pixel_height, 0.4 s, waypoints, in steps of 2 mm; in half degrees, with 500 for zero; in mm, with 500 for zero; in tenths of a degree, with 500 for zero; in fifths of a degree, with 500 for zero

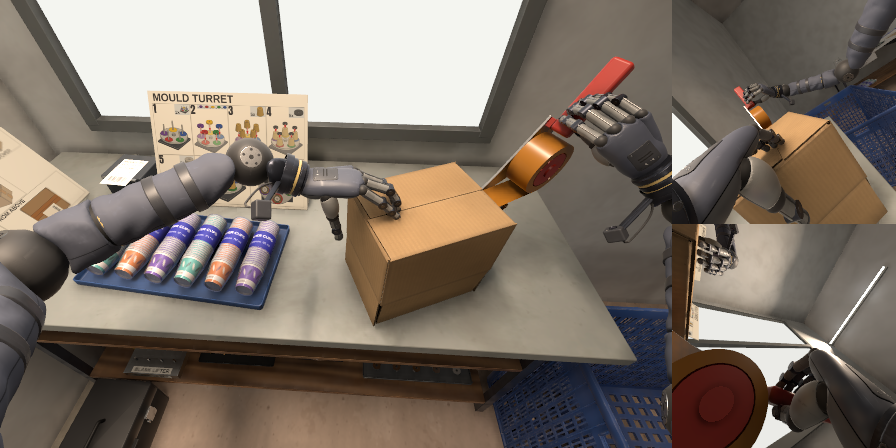R 406 269 511, -35 -3 94, -69 -67 -28, 17, tips 11 25 125, 21 56 124, 4 59 124, -13 62 121, -27 62 110. L 53 402 393, 49 87 -3, -87 49 -5, 96, tips 15 10 124, 21 -100 126, 4 -104 125, -12 -105 121, -28 -102 103. Base. Head 4 46. Camera 1392, 0 72 70, 100 0 0

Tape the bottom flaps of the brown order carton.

R565110572505500486485t512536486i500495498m500496499r500497499l499493498 L364226490499500504487t500500500i500512503m500508501r499500500l500499500 B500500500
